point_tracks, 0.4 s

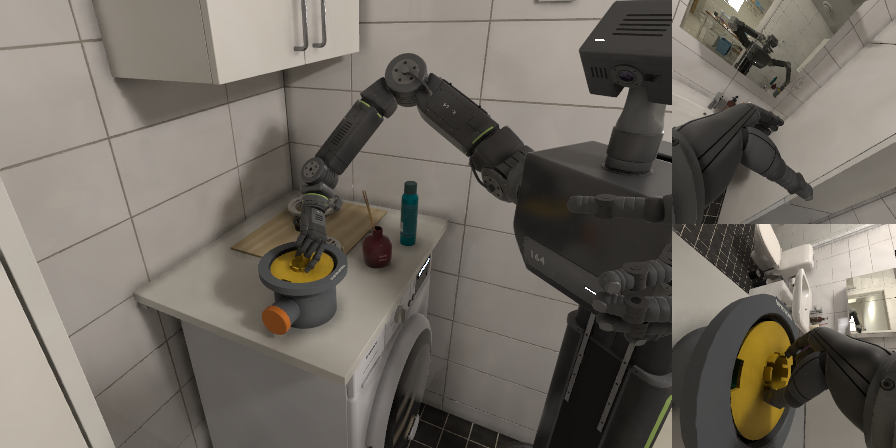R -73 82 948, -47 86 20, 39 41 -82, 33, tips 13 10 104, 13 72 105, 5 38 53, -9 36 47, -18 35 43. L 174 11 282, -95 1 32, 27 -53 81, 81, tips 13 10 103, 18 -89 104, 3 -89 105, -11 -90 102, -24 -88 86. Base. Camera 1538, -3 -89 -46
0: (327.4, 213.4, 0.924)
1: (298.6, 253.9, 0.970)
2: (306.2, 265.3, 0.926)
3: (0.013, 0.010, 0.104)
4: (0.013, 0.072, 0.105)
5: (0.005, 0.038, 0.053)
6: (-0.009, 0.036, 0.047)
7: (-0.018, 0.035, 0.043)
10: (834.3, 241.3, 0.244)
11: (581.0, 203.2, 0.322)
12: (617.0, 289.3, 0.241)
13: (0.013, 0.010, 0.103)
14: (0.018, -0.089, 0.104)
15: (0.003, -0.089, 0.105)
16: (-0.011, -0.090, 0.102)
17: (-0.024, -0.088, 0.086)
base: (0.000, 0.000, 0.000)

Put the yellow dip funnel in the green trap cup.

0: (329.0, 217.5, 0.929)
1: (301.3, 259.1, 0.969)
2: (306.8, 267.2, 0.938)
3: (0.013, 0.029, 0.101)
4: (0.014, 0.054, 0.104)
5: (0.005, 0.037, 0.053)
10: (835.6, 241.9, 0.243)
11: (581.8, 203.4, 0.322)
12: (618.2, 289.7, 0.241)
